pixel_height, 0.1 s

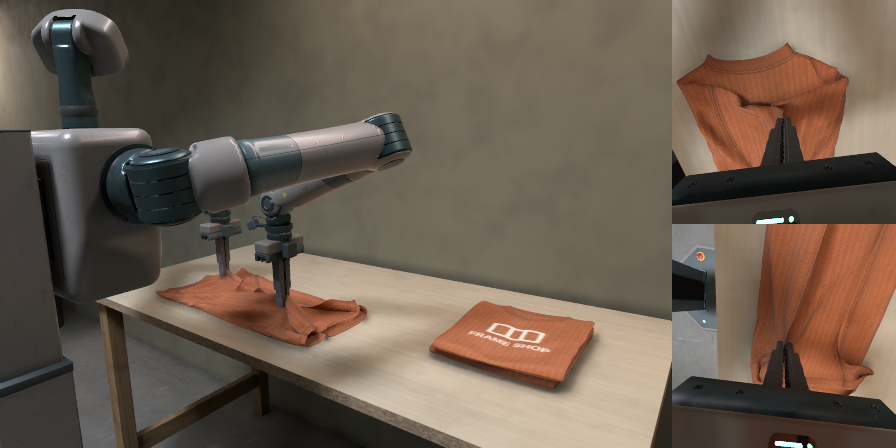R -148 428 1181, 1 100 0, 63 0 77, 5. L -380 446 1526, 0 100 0, 64 0 77, 3. Base. Camera 503, -1 19 98, 100 3 0

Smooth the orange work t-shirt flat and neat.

R282301070500500500495 L224271055501500499497 B500500500
